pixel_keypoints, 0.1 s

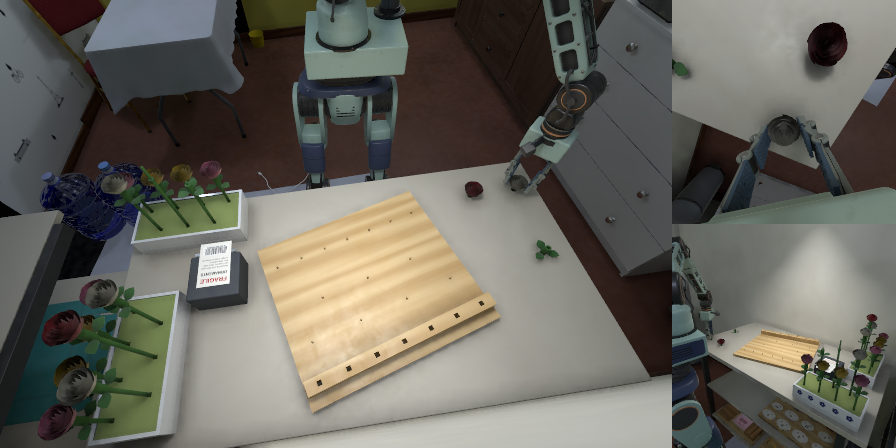R 515 -121 878, 5 53 85, -74 -55 39, 47. Base. Camera 1524, -5 -53 -85

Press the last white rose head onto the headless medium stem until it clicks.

R705378473693435478672420475 B500500500
